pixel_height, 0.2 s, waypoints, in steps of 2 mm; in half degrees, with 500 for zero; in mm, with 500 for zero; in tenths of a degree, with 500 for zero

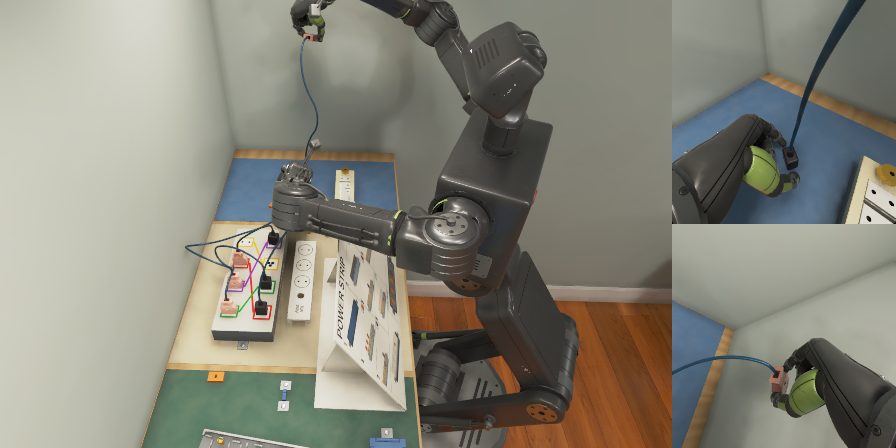R -62 512 1242, 15 93 35, -90 -1 43, 17, tips 14 24 124, 16 67 125, 7 45 63, -10 44 56, -23 42 50. L -93 928 1126, 39 83 40, 79 -8 -61, 28, tips 15 -17 124, 15 -76 126, 6 -43 75, -10 -40 66, -21 -39 59. Base. Camera 1768, 0 70 72, 100 -1 0

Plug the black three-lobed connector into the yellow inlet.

R310035628500500499486t502521494i503479493m500500500r500500500l500500500 L303184420500500500499t500497500i500503500m500500499r500500500l500500500 B500501500
